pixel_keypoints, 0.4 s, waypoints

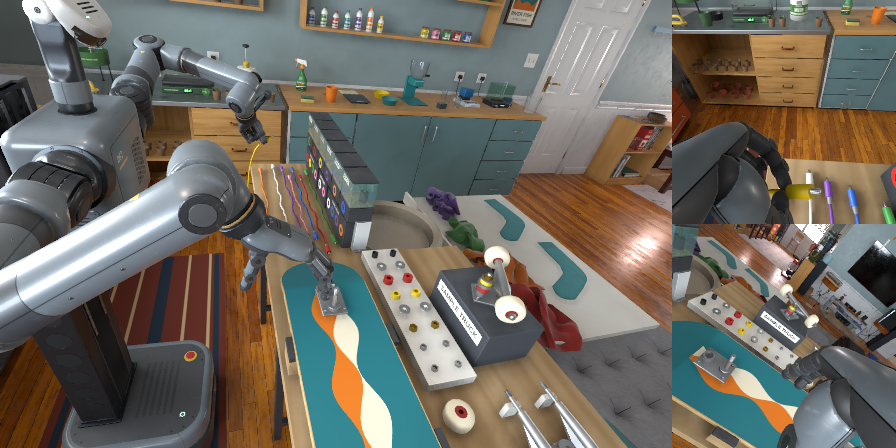R -82 90 554, -12 82 56, 97 -2 24, 96, tips 17 -13 122, 29 106 123, 6 107 125, -18 107 121. L -262 -294 1268, 43 67 61, 61 28 -74, 0, tips 15 -37 107, 24 -52 109, 6 -43 69, -13 -41 61. Base. Camera 1570, 12 -82 -56

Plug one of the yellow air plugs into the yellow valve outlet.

R451490500411587500483580500t500500500 L424366545444405543441403543t503496498i500504497m500499500r500500499
